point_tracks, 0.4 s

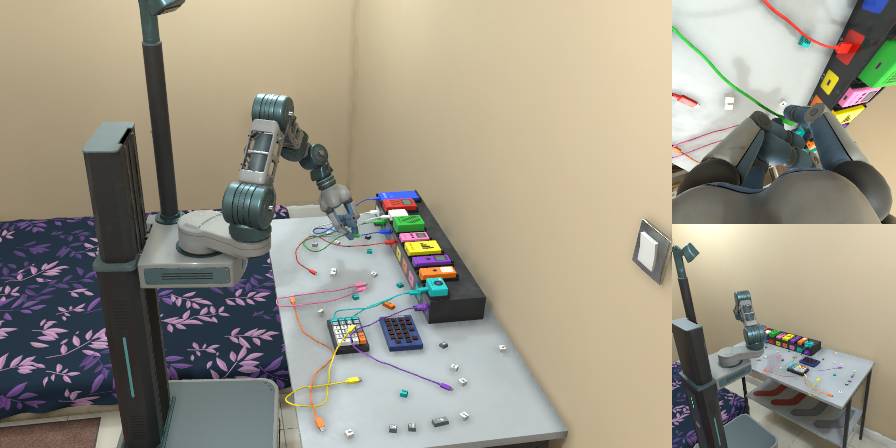R 49 25 2124, 45 88 16, 74 -28 -61, 0, tips 0 21 128, 13 0 160, 0 -19 95, -14 0 161. Base. Camera 1115, 2 -89 -46
0: (333.2, 196.9, 2.105)
1: (348.3, 231.9, 2.130)
2: (353.2, 230.1, 2.118)
3: (0.000, 0.021, 0.128)
4: (0.013, 0.000, 0.160)
5: (0.000, -0.019, 0.095)
6: (-0.014, 0.000, 0.161)
base: (0.000, 0.000, 0.000)

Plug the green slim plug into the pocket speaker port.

0: (326.4, 180.5, 2.115)
1: (343.3, 213.9, 2.149)
2: (348.6, 211.6, 2.140)
3: (0.000, 0.027, 0.122)
4: (-0.005, 0.000, 0.151)
5: (0.000, -0.023, 0.098)
6: (0.003, 0.000, 0.153)
